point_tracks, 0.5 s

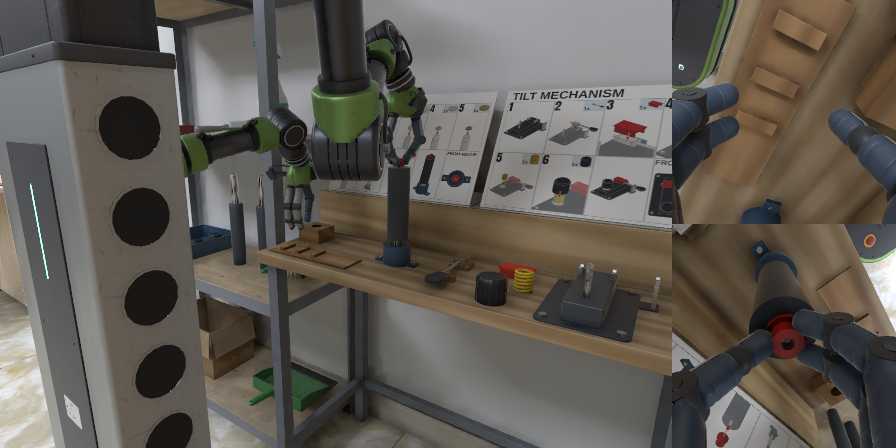R 141 -146 954, -5 97 22, -92 3 -38, 11, tips 0 -14 144, 12 14 147, -12 14 147. L -84 -10 1075, 2 97 24, 30 -24 92, 57, tips 0 38 145, 12 -36 146, -12 -37 146. Base. Camera 337, -1 -97 -24
0: (404.0, 99.6, 0.928)
1: (405.4, 156.5, 0.960)
2: (392.9, 156.1, 0.948)
3: (0.000, -0.014, 0.144)
4: (0.012, 0.014, 0.147)
5: (-0.012, 0.014, 0.147)
10: (298.9, 170.3, 1.046)
11: (306.6, 215.3, 1.111)
12: (294.9, 222.5, 1.040)
13: (0.000, 0.038, 0.145)
14: (0.012, -0.036, 0.146)
15: (-0.012, -0.037, 0.146)
base: (0.000, 0.000, 0.000)

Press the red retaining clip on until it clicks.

0: (403.6, 106.7, 0.931)
1: (402.7, 163.0, 0.961)
2: (394.8, 162.9, 0.954)
3: (0.000, -0.003, 0.140)
4: (0.012, 0.001, 0.141)
5: (-0.012, 0.000, 0.141)
10: (299.0, 170.3, 1.046)
11: (306.6, 215.3, 1.111)
12: (294.9, 222.5, 1.040)
13: (0.000, 0.037, 0.145)
14: (0.012, -0.037, 0.146)
